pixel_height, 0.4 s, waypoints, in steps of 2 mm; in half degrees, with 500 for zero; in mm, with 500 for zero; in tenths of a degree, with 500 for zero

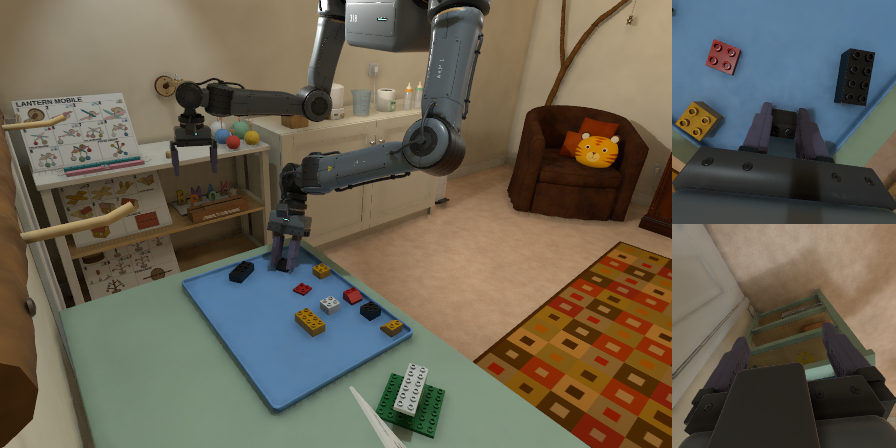R -397 415 1158, -2 100 -7, 90 5 44, 94. L -117 552 881, -15 91 -38, -93 0 37, 31. Base. Camera 1357, 1 45 89, 100 -2 0

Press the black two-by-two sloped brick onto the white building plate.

R195168472 L283259407500499500486 B500500500
